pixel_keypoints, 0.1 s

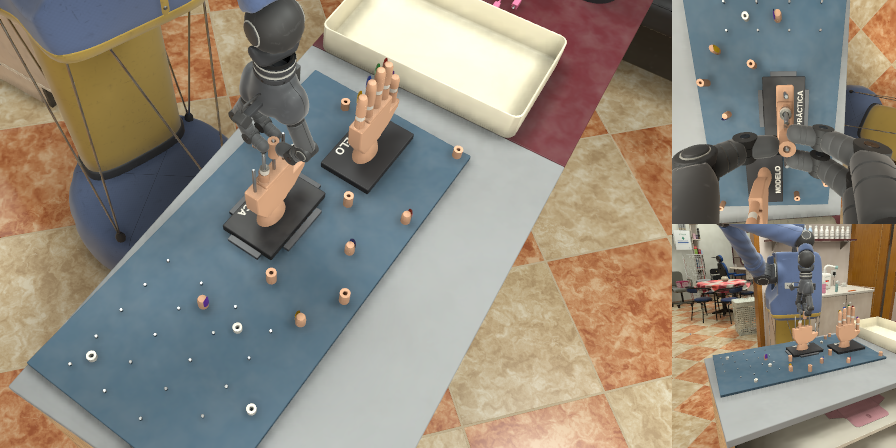R -98 -122 1108, -7 51 86, -78 -56 27, 6, tips 0 -16 158, 15 12 159, -15 13 160. Camera 1101, 6 -52 -85

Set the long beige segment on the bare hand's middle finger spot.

R437324515443401514434391513t500502499i500498499m500497499
